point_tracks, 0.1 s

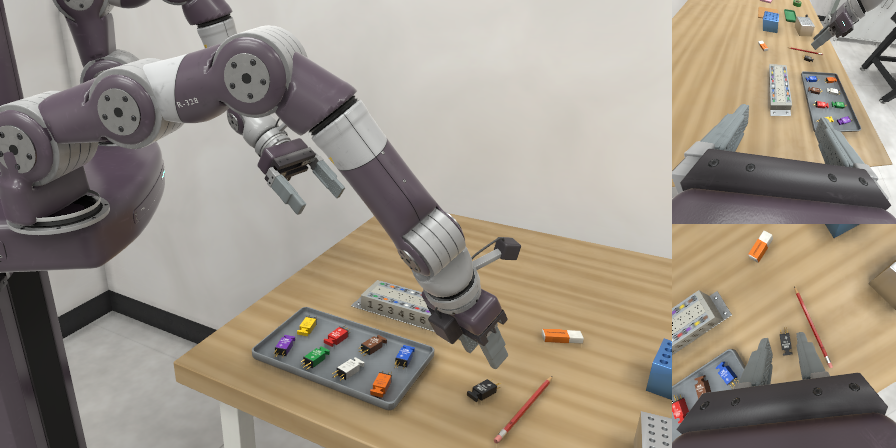R 205 172 850, 43 68 60, 57 31 -76, 36. L -33 -50 1134, 63 72 -29, -67 31 -67, 94. Camera 586, -1 -91 -40
0: (456.4, 294.5, 0.778)
1: (468.3, 338.1, 0.871)
2: (499.0, 356.9, 0.829)
10: (278.2, 150.7, 1.168)
11: (295.2, 204.8, 1.095)
12: (337.8, 187.4, 1.172)

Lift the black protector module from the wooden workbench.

0: (457.4, 304.4, 0.787)
1: (469.1, 346.5, 0.880)
2: (499.6, 365.5, 0.838)
10: (278.1, 151.0, 1.168)
11: (295.2, 205.0, 1.095)
12: (337.8, 187.5, 1.172)
